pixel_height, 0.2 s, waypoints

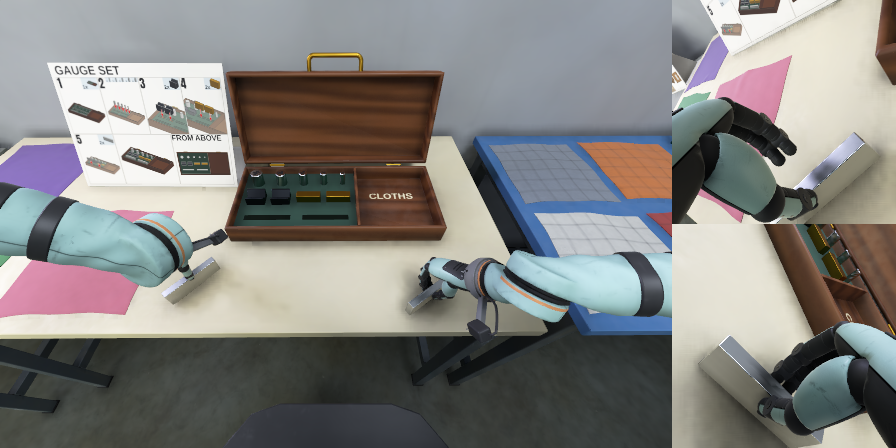R 187 482 226, 0 100 0, -56 0 83, 8, tips 13 29 104, 18 50 105, 4 50 105. L -295 452 258, 0 100 0, 75 0 -66, 32, tips 12 -17 105, 18 -61 105, 3 -62 105. Base. Head 0 43. Camera 515, 0 78 63, 100 0 0

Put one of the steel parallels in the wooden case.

R433280055500500500492t504530484i498482491m500488494 L183267063500500500499t500500500i500500500m500500500 B500500500
